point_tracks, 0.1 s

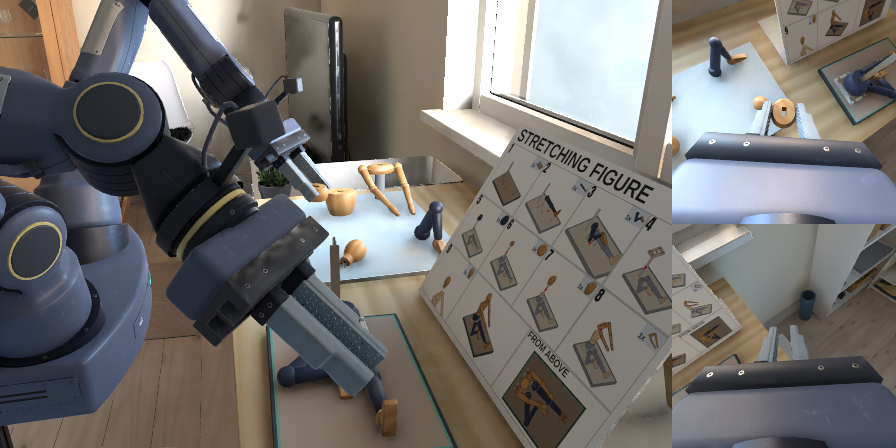R 15 91 395, 73 68 -7, -41 35 -84, 17. L -33 -57 970, 65 76 1, -40 35 -85, 35. Base. Camera 462, -2 -93 -38
0: (226.2, 237.5, 0.403)
1: (367.1, 345.6, 0.410)
2: (346.2, 376.4, 0.379)
10: (267.2, 131.4, 0.969)
11: (307.5, 193.0, 0.947)
12: (322.0, 182.9, 0.993)
base: (0.000, 0.000, 0.000)

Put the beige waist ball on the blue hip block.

0: (226.5, 237.9, 0.403)
1: (367.4, 346.0, 0.410)
2: (346.5, 376.8, 0.379)
10: (254.9, 135.6, 0.906)
11: (304.1, 198.3, 0.896)
12: (313.5, 188.9, 0.936)
